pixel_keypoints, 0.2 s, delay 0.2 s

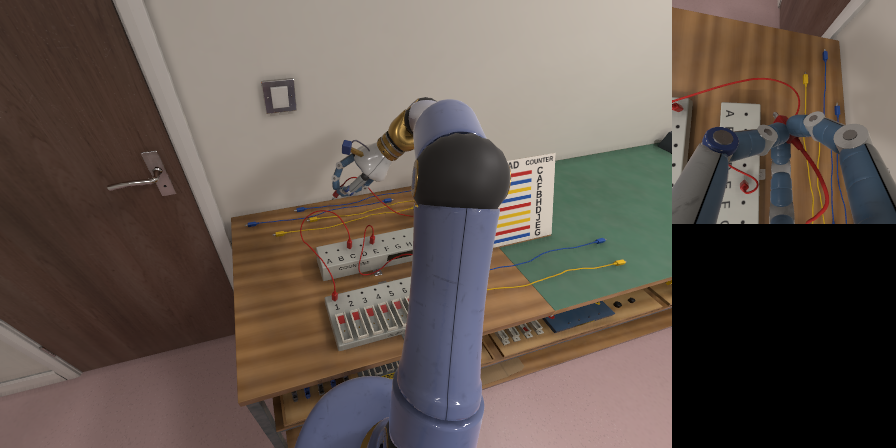R 12 -84 740, -65 51 57, 15 -65 74, 2, tips 0 -4 142, 12 5 145, -11 3 145. Base. Head -15 44. Camera 1508, 0 -72 -69

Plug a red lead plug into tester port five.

R563421439527476450523458453t500508495i470490478m532490476 B500500500
